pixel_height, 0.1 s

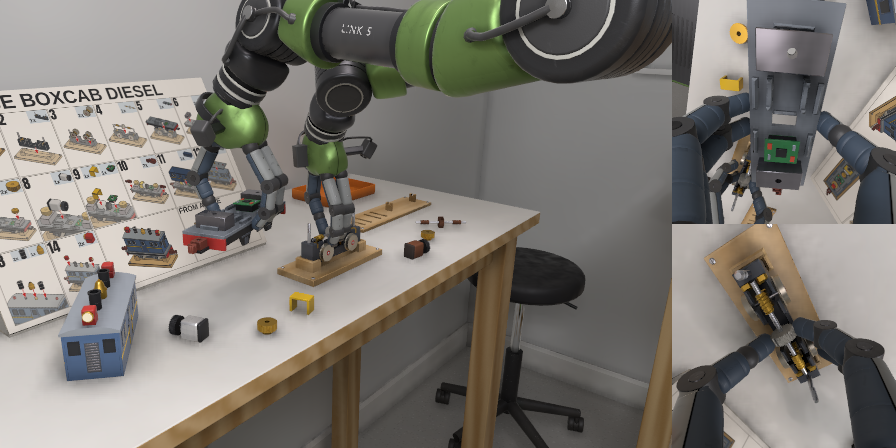R -7 292 862, 7 100 -2, 47 -5 -88, 25, tips 0 -16 145, 12 15 149, -12 36 147. L -120 227 722, 4 100 -1, -93 4 36, 49, tips 0 34 145, 12 -33 146, -12 -33 146. Base. Camera 351, 1 31 95, 100 -2 0

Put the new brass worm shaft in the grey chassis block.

R327231054500500500496t500502500i500496499m500500500 L238212126500500500485t500469491i500526492m500526492 B500500500
